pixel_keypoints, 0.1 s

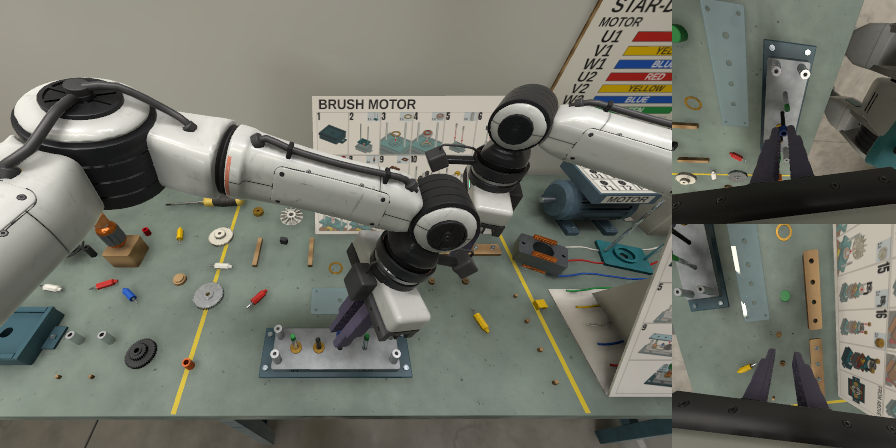R 220 47 534, 0 67 74, 26 -72 65, 28. L 8 168 445, -36 69 62, 26 72 -65, 12. Base. Head 0 48. Camera 530, 0 -67 -74

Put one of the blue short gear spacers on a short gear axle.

R641466501617552501617522501 L538600509506672517502653499 B500500500
